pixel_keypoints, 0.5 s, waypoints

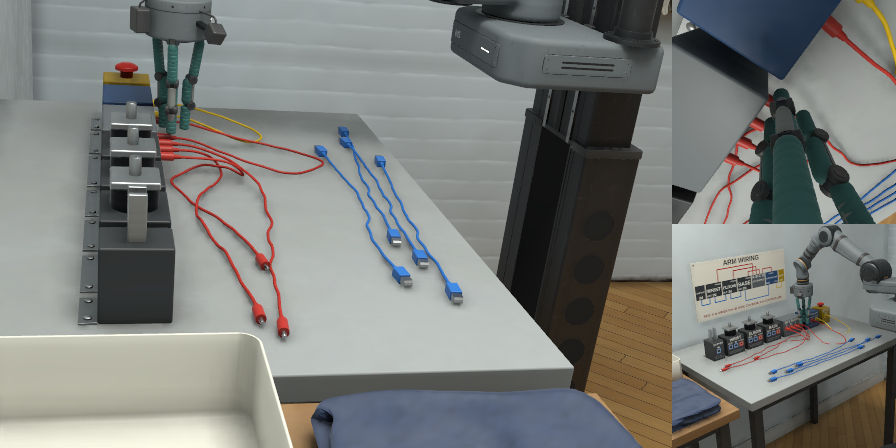R -260 -163 1480, -11 92 37, -1 -37 93, 23. Base. Camera 495, 10 -92 -37

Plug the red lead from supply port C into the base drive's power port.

R366217475362337476360326475 B500500500
